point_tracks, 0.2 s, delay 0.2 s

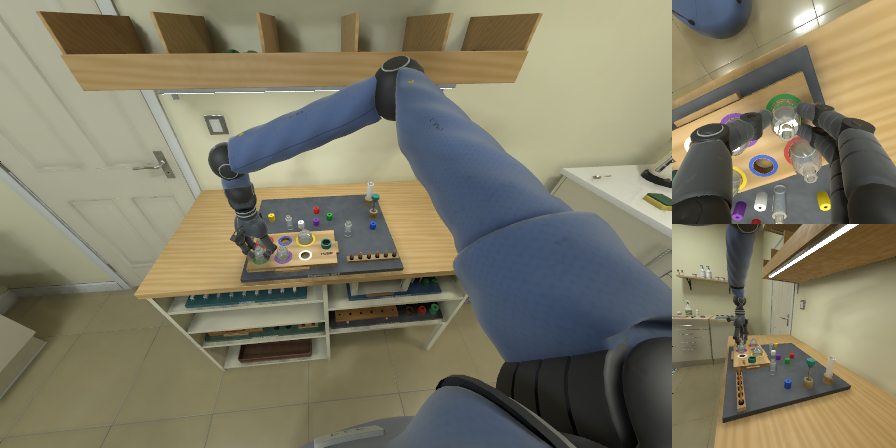R -271 104 798, -1 75 66, -93 -26 28, 29, tips 0 -26 176, 15 25 178, -15 26 178. Base. Head -20 41. Camera 674, 0 -75 -66
0: (250.9, 227.3, 0.719)
1: (264.7, 254.2, 0.791)
2: (253.3, 250.1, 0.805)
3: (0.000, -0.026, 0.176)
4: (0.015, 0.025, 0.178)
5: (-0.015, 0.026, 0.178)
base: (0.000, 0.000, 0.000)
head: (-0.352, 0.718)

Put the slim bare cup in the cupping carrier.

0: (251.4, 228.9, 0.723)
1: (263.3, 254.8, 0.797)
2: (255.4, 252.0, 0.807)
3: (0.000, -0.015, 0.173)
4: (0.015, 0.016, 0.175)
5: (-0.015, 0.017, 0.175)
